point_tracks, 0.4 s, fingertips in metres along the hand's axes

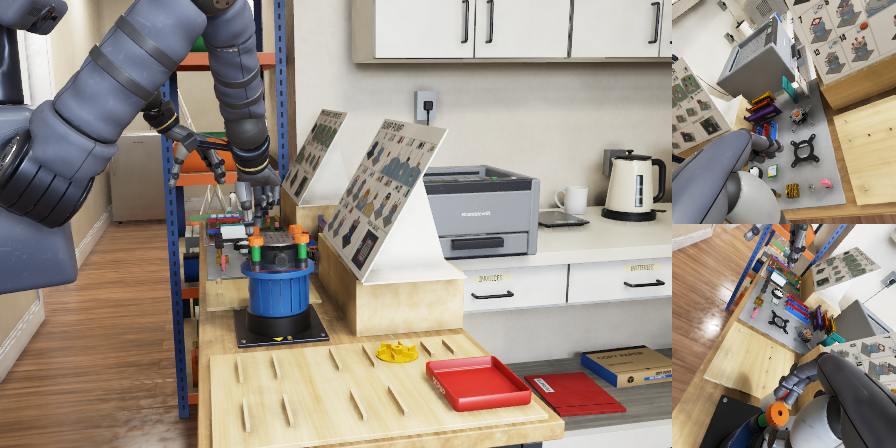R -159 3 1249, 2 97 24, 2 -24 97, 30, tips 15 24 124, 24 70 126, 7 69 125, -10 40 66, -22 39 60. L -319 -99 1527, 1 98 20, -85 12 -52, 96, tips 15 12 123, 21 -106 124, 4 -106 125, -13 -107 122, -28 -104 102. Base. Camera 446, -1 -98 -20
0: (247.7, 161.3, 1.220)
1: (248.7, 228.0, 1.225)
2: (252.5, 221.4, 1.274)
3 thumb: (0.015, 0.024, 0.124)
4 index: (0.024, 0.070, 0.126)
5 middle: (0.007, 0.069, 0.125)
6 ring: (-0.010, 0.040, 0.066)
7 little: (-0.022, 0.039, 0.060)
10: (193.5, 127.3, 1.503)
11: (171.7, 182.1, 1.497)
12: (220.0, 178.0, 1.557)
13 thumb: (0.015, 0.012, 0.123)
14 index: (0.021, -0.106, 0.124)
15 middle: (0.004, -0.106, 0.125)
16 ring: (-0.013, -0.107, 0.122)
17 little: (-0.028, -0.104, 0.102)
base: (0.000, 0.000, 0.000)

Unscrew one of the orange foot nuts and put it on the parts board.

0: (246.9, 161.6, 1.220)
1: (246.0, 228.4, 1.224)
2: (254.6, 221.9, 1.273)
3 thumb: (0.016, 0.024, 0.124)
4 index: (0.024, 0.069, 0.126)
7 little: (-0.021, 0.039, 0.060)
10: (193.5, 127.3, 1.503)
11: (171.7, 182.1, 1.497)
12: (220.0, 177.9, 1.557)
